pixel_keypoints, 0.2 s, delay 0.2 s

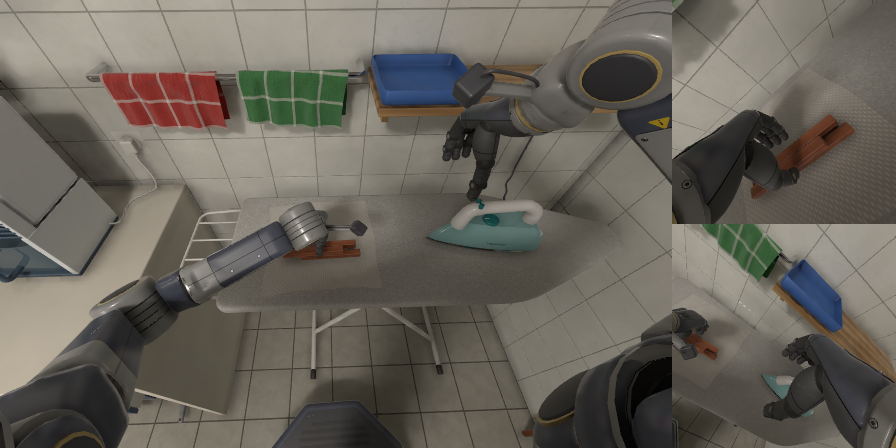R 200 -84 425, 0 64 76, -7 -76 64, 81, tips 15 -1 124, 21 94 125, 4 96 125, -12 96 122, -28 97 106. L -40 49 701, 0 64 77, -2 77 -64, 46, tips 15 -16 124, 20 -77 125, 4 -77 125, -13 -78 122, -28 -80 109. Base. Camera 1494, 0 -64 -77

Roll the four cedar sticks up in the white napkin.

R625363613606476624593437560t500520500i500481500m500481500r500481500l501484503 L481471469482538468484503477t500500500i500500500m500500500r500500500l501499500 B500500500
